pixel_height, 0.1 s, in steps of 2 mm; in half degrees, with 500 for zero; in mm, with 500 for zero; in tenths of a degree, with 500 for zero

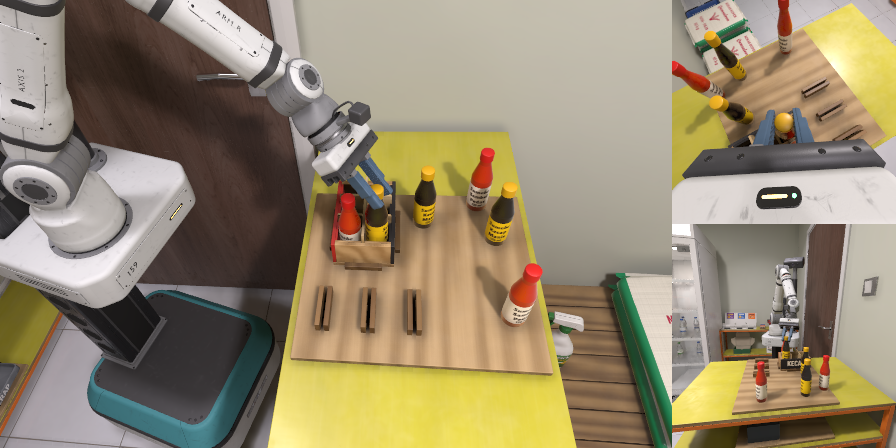R 32 579 540, 56 76 -33, -51 0 -86, 24. Base. Camera 1600, -6 77 64, 100 7 0

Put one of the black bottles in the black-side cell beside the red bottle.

R378201501500500500476 B500500500
